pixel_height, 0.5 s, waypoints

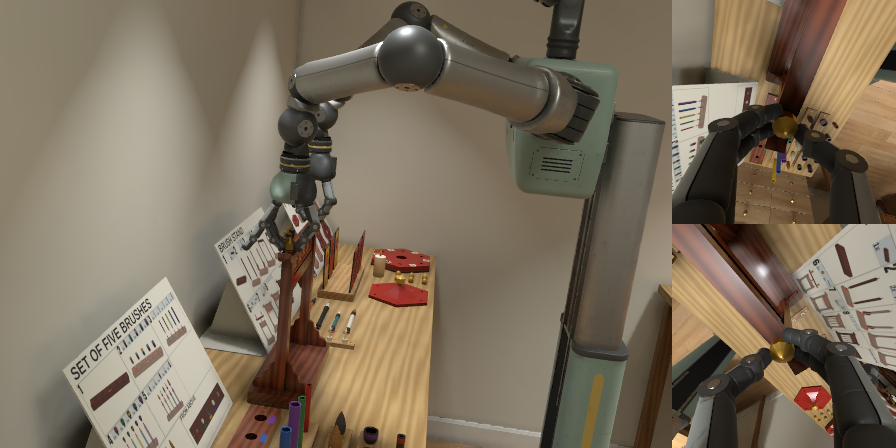R -18 388 1567, 1 100 -1, -73 1 69, 21, tips 0 -21 145, 23 7 146, 0 17 146, -23 91 138. L -59 390 1315, 0 100 0, 100 0 8, 17, tips 0 19 145, 23 -11 146, 0 -16 147, -23 -84 143. Base. Camera 743, 2 25 97, 100 -9 0

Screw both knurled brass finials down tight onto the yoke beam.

R314213355500560500485t500505499i500496499m500496499r500499501 L287242353500558500485t500491497i500506497m500507498r500495497 B500500500
